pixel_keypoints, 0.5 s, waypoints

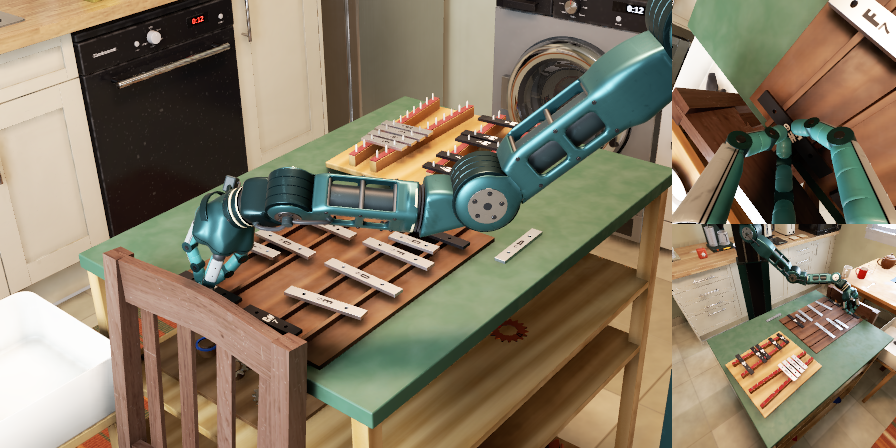R -202 83 1443, -35 70 62, 82 56 -16, 8, tips 0 -5 151, 16 9 152, -11 6 153. Base. Camera 802, -5 -87 -48

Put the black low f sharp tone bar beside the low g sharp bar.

R401460492363526492373542493t500509494i481489489m521488486 B500500500
